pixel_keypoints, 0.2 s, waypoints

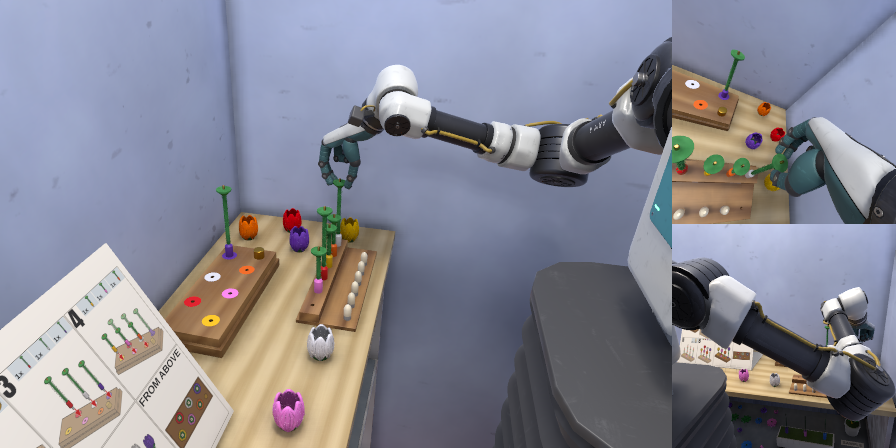R 7 -91 1038, -3 88 48, -83 -29 48, 24, tips 15 26 125, 24 64 125, 6 65 126, -10 40 66, -21 39 59. Base. Camera 597, 3 -88 -48

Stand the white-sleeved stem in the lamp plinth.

R504346499508434503497430496t500506498i500498500m500498499r500500497l500500499 B500500500
